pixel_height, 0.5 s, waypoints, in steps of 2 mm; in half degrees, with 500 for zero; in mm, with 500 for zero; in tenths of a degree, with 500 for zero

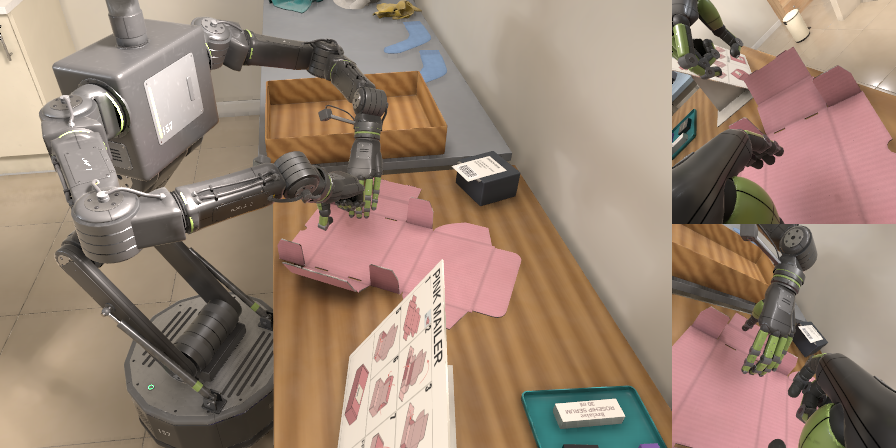R -14 684 885, 10 99 13, 59 -17 79, 28, tips 16 17 107, 16 77 108, 6 43 74, -10 40 66, -21 39 60. L 27 769 1057, -1 100 -3, 15 3 99, 96, tips 15 12 123, 21 -106 124, 4 -104 126, -13 -107 122, -29 -105 102. Base. Camera 1639, -2 62 78, 100 3 0

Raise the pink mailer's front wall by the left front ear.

R339214477500500500499t500500500i500500500m500500499r500500500l500500500 L338164455489519503500t500501500i500500500m500498500r500500500l500500500 B500500500
